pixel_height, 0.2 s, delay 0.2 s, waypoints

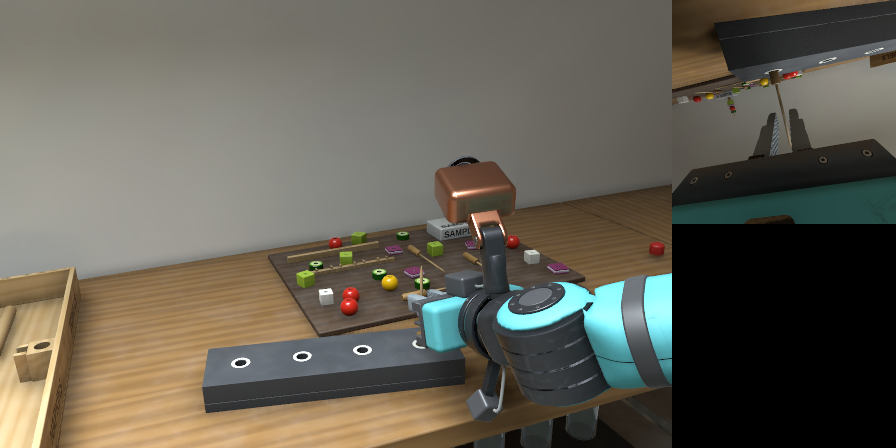R 93 320 638, -36 25 90, -93 0 -37, 16. Base. Camera 419, -2 32 95, 100 5 0

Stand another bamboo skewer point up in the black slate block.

R435300108499500500499
